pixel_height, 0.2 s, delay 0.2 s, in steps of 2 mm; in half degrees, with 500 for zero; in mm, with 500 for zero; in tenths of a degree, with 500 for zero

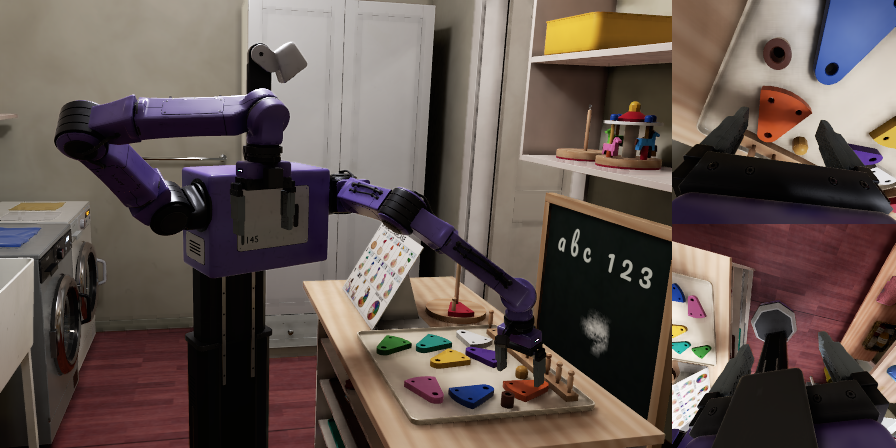R -131 246 1136, 0 100 0, -81 0 -59, 94. L 471 646 1382, 15 98 12, -63 0 77, 94. Base. Camera 1505, 1 21 98, 100 -3 0

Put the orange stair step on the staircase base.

R262225629 L518376423500501500500 B500500500
